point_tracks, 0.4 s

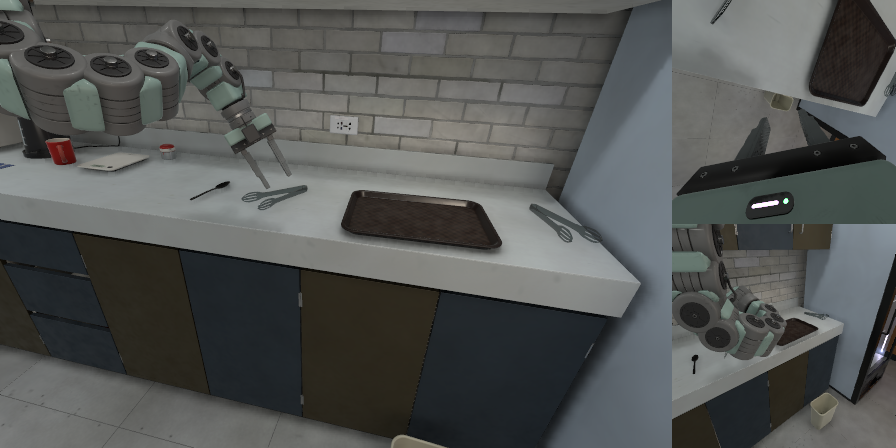R -149 -116 805, 46 82 34, 84 -52 13, 50. Base. Camera 438, 4 -89 -46
0: (249.3, 132.6, 0.764)
1: (263.4, 183.6, 0.800)
2: (287.6, 169.5, 0.809)
base: (0.000, 0.000, 0.000)

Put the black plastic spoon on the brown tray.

0: (228.0, 130.1, 0.821)
1: (243.1, 175.5, 0.882)
2: (265.2, 163.7, 0.875)
